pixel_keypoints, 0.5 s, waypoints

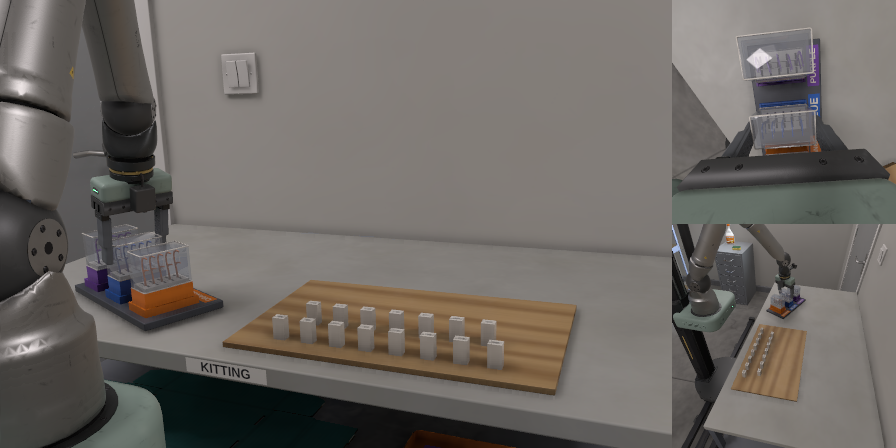R -315 40 1064, -7 93 36, 75 -19 63, 78. Base. Camera 359, -5 -97 -23

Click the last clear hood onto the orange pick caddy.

R296427501266548495332526504 B500500500
